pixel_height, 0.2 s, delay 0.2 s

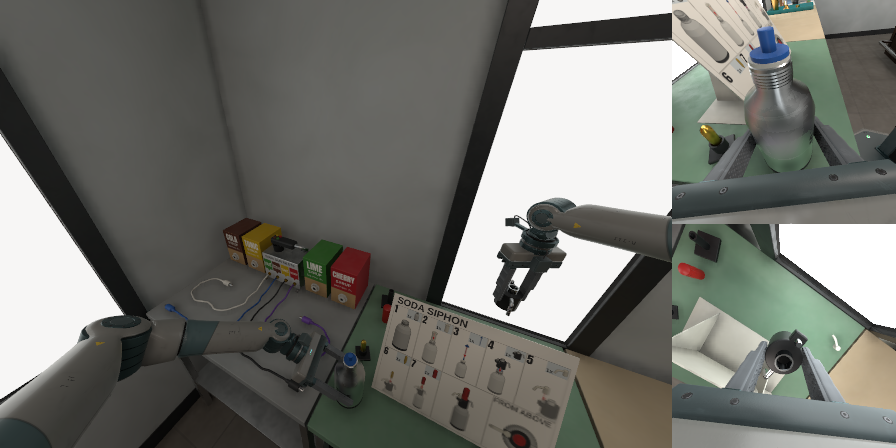R 499 492 464, 1 100 1, 100 -1 -3, 55. L 43 717 343, 83 50 -23, -26 0 -96, 85. Base. Camera 776, 0 49 87, 100 0 0

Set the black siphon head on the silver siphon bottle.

R479291325499400501490 L350382059501500500490 B500500500
